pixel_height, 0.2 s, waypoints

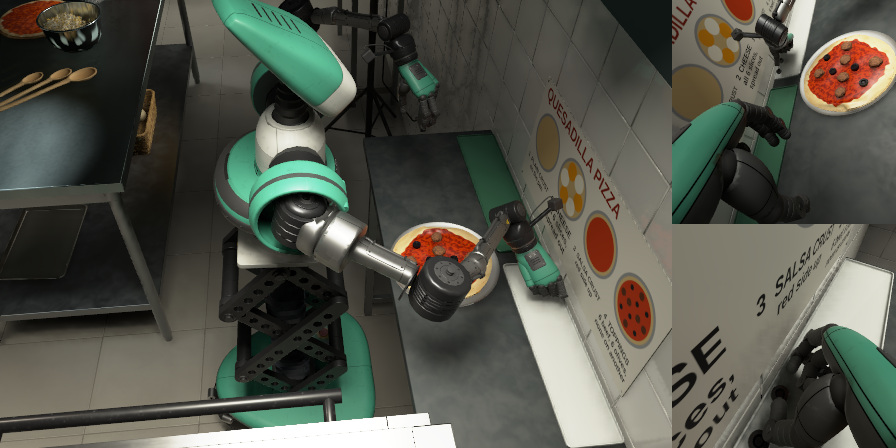R 507 1139 860, 47 87 14, 25 2 -97, 17, tips 17 25 107, 17 69 107, 6 44 74, -10 40 66, -21 39 60. L 191 927 1227, 1 100 1, -66 0 76, 62, tips 15 -8 124, 24 -85 125, 6 -86 125, -9 -40 66, -21 -39 59. Base. Camera 1162, 0 73 68, 100 1 0

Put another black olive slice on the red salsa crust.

R555285019500500499499t500500500i500500500m500500499r500500500l500500499 L413115236500500500499t500500500i500500500r500500500l501500500
